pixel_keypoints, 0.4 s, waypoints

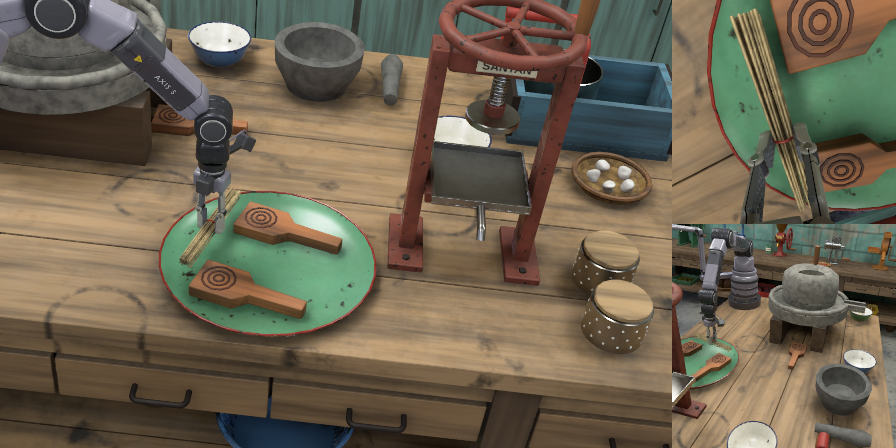R -207 -5 1586, -10 77 63, 94 28 -20, 19. Camera 1078, 9 -77 -63

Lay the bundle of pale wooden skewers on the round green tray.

R377423509370506508381511510
